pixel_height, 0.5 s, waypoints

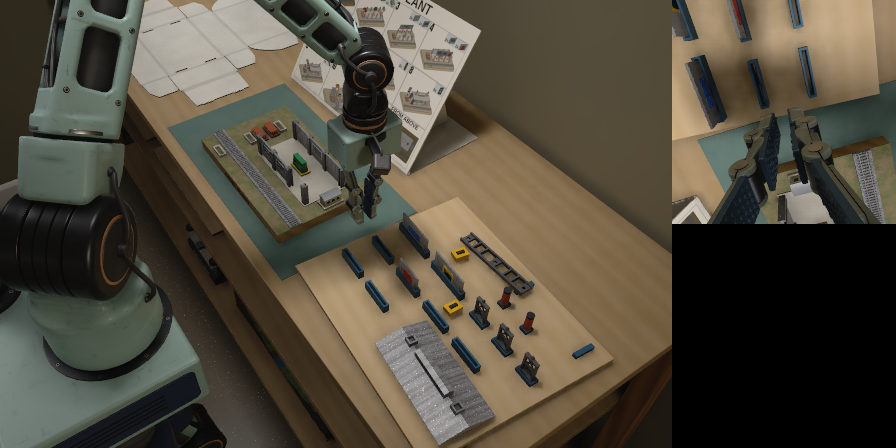R 29 761 747, 0 100 0, -87 0 -50, 12. Base. Camera 871, -2 73 68, 100 2 0

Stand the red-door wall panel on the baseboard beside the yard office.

R409250096500503499500
